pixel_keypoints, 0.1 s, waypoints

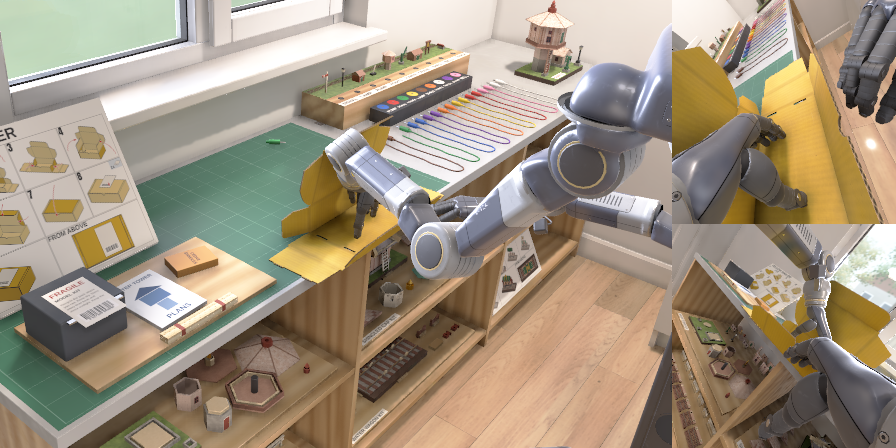R 223 40 1562, -58 71 40, -82 -49 -30, 96, tips 15 -9 124, 21 103 125, 4 103 125, -12 103 122, -28 102 104. L 61 -6 1603, -7 86 51, -33 47 -82, 83, tips 15 2 125, 20 -93 126, 3 -100 125, -12 -97 122, -28 -97 106. Base. Camera 1572, 6 -86 -50

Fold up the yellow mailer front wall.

R643443493631528493586491502t500508502i500495501m500498500r500495500l500497502 L536406489524499490537468487t499497500i501499500m501504501r500500500l500500500 B500500500
